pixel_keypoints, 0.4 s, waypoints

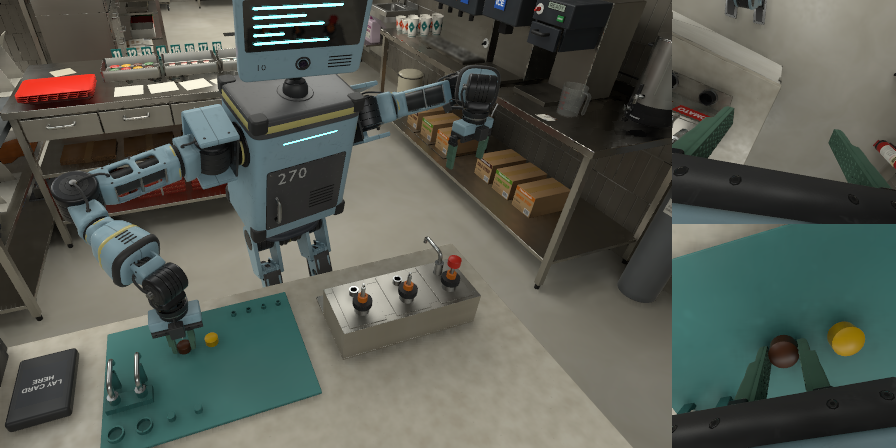R -368 294 1066, -2 80 60, 94 -18 28, 31. L 374 -188 1273, -2 80 60, 84 -31 44, 110. Base. Camera 906, 2 -80 -60

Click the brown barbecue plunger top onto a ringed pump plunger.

R387579458390636465399633457 L636344500 B500500500
